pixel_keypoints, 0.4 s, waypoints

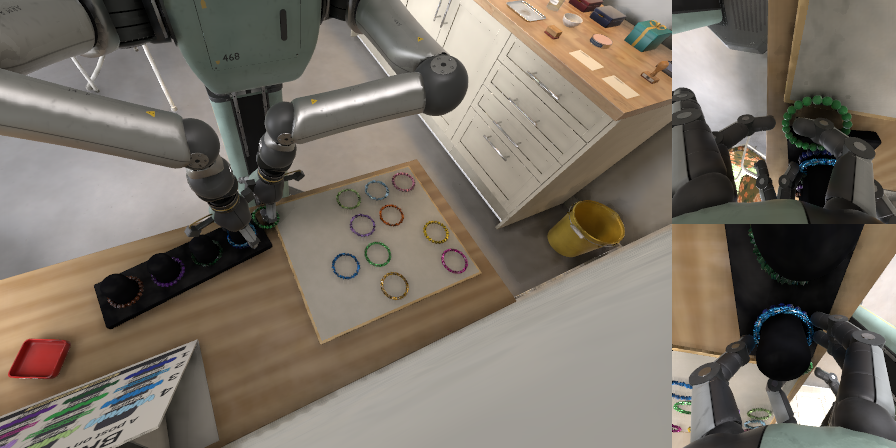R -228 18 741, -5 43 90, -69 -66 28, 68, tips 0 -44 145, 23 38 147, 0 42 147, -23 85 143. L -199 -41 812, -34 48 81, 42 85 -32, 18, tips 0 19 128, 23 -97 134, 0 -16 130, -23 -94 136. Base. Camera 713, 9 -50 -86

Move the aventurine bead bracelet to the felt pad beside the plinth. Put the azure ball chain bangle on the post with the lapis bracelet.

R393474500419531497394489502t500494500i500509500m500505500r500514490 L432437499426482502423469498t500499500i500494495m500500500r500492494 B500500500
